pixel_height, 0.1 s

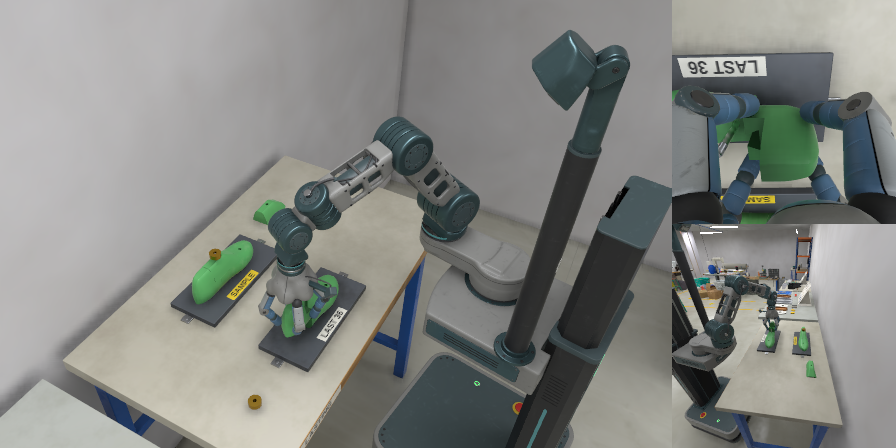R -73 1062 900, 0 100 0, -96 0 -27, 62, tips 0 -46 156, 35 0 157, 0 34 157, -47 0 157. Base. Camera 1149, 1 66 75, 100 -2 0

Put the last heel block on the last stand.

R292317082500500500485t500512497i480501493m503481493r520501495
